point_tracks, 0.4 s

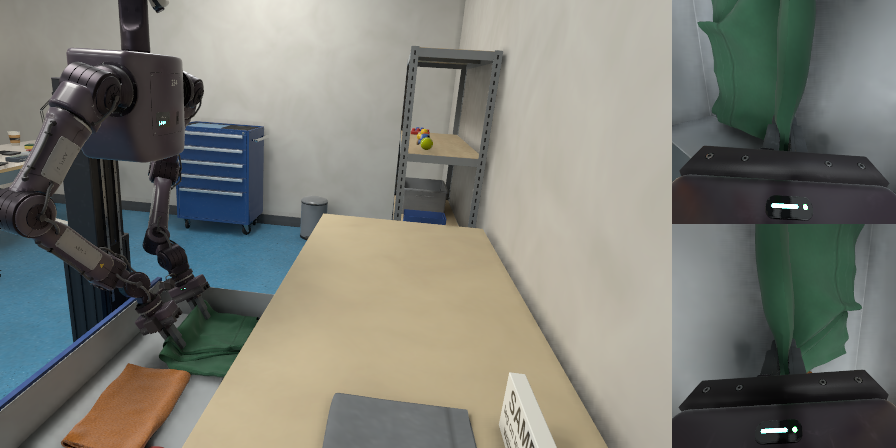R -436 335 1277, 46 84 29, 88 -40 -25, 10. L -411 287 1434, 44 89 12, -88 40 26, 10. Base. Camera 1417, 6 -95 -29
0: (152.6, 309.8, 1.243)
1: (173.2, 345.7, 1.281)
2: (181.9, 342.1, 1.273)
10: (184.4, 281.4, 1.419)
11: (198.9, 316.9, 1.438)
12: (206.7, 313.6, 1.430)
base: (0.000, 0.000, 0.000)

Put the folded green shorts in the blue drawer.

0: (152.1, 309.8, 1.243)
1: (169.2, 346.9, 1.284)
2: (183.7, 341.2, 1.272)
10: (183.9, 281.7, 1.422)
11: (195.0, 318.5, 1.442)
12: (208.1, 313.2, 1.429)
